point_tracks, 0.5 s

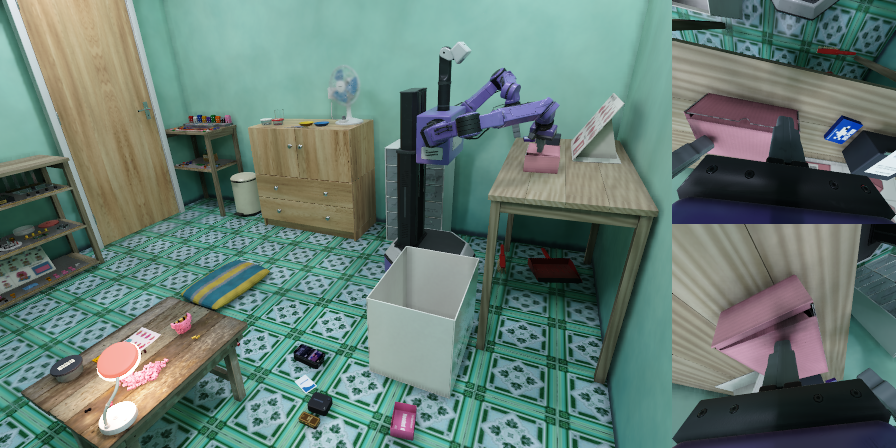R 908 -335 1664, 28 62 73, -75 -32 57, 0. L 876 -431 1814, 28 92 28, 46 -38 80, 0. Base. Camera 950, -7 -91 -40
0: (542.7, 125.7, 1.577)
1: (541.8, 148.0, 1.659)
2: (537.0, 147.1, 1.670)
10: (512.3, 109.1, 1.781)
11: (516.2, 133.6, 1.822)
12: (515.9, 134.4, 1.806)
base: (0.000, 0.000, 0.000)

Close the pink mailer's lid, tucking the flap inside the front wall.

0: (542.3, 128.7, 1.581)
1: (541.4, 150.9, 1.663)
2: (536.6, 149.9, 1.674)
10: (512.0, 107.2, 1.790)
11: (515.7, 131.6, 1.833)
12: (515.4, 132.4, 1.816)
